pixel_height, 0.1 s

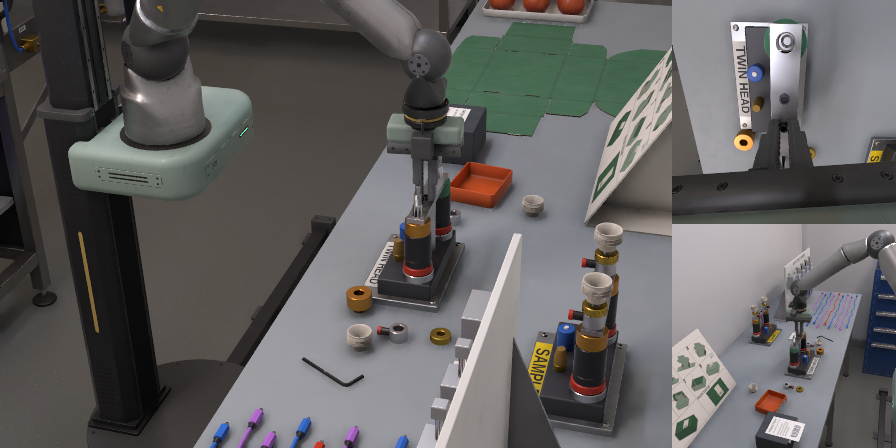R 108 832 1529, 0 100 0, 98 -1 -21, 8. Base. Camera 999, -2 50 87, 100 4 0

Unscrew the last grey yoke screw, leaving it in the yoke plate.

R425190167501444501492 B500500500
